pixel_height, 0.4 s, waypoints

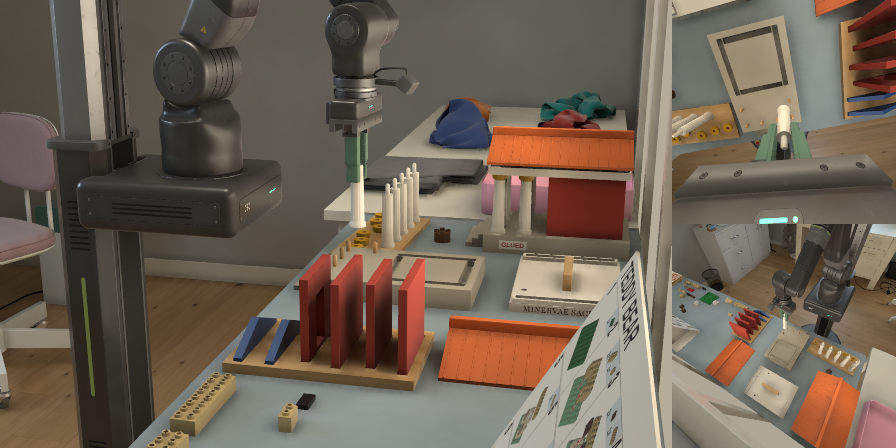R 29 320 1462, 0 100 0, -38 0 -93, 18. Base. Camera 521, 0 27 96, 100 1 0

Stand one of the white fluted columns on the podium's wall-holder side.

R354192172499500500482 B500500500
